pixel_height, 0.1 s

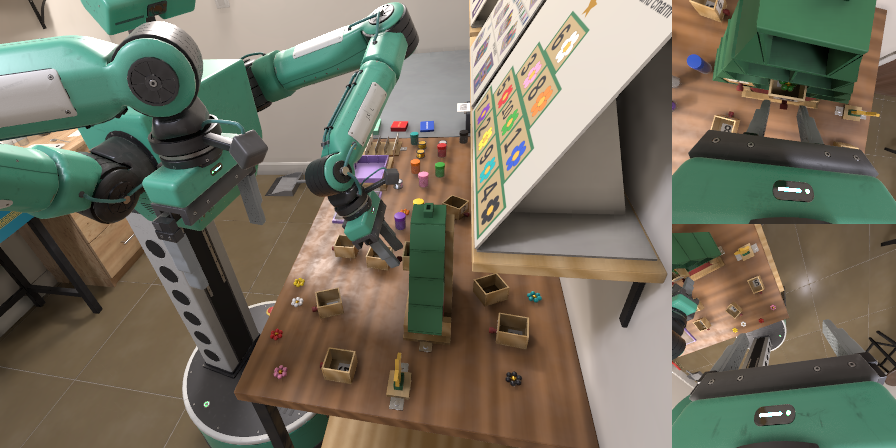R -174 297 387, 0 100 0, -42 0 -91, 110. L 37 553 629, 50 86 -12, -24 0 -97, 40. Base. Camera 697, -9 59 80, 99 14 0

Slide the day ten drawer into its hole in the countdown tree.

R227243400500500500500 L393252144500500500486 B500500500
